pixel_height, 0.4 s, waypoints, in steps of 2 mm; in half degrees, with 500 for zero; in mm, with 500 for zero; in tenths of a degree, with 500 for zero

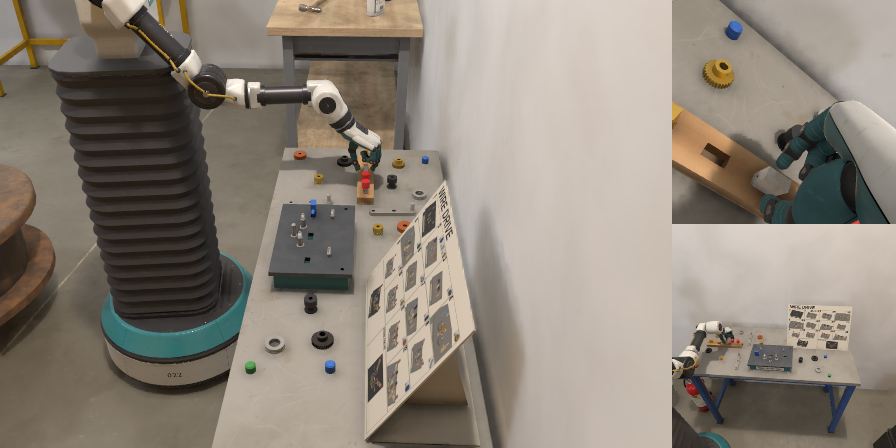R 78 842 1498, -1 100 0, 100 1 -4, 14, tips 15 26 124, 15 67 125, 7 43 74, -10 40 66, -22 39 60. Base. Camera 1696, 0 57 82, 100 0 0

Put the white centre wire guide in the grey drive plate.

R364167424500500500498t500502500i500497500m500500500r500500499l500500500 B500500500
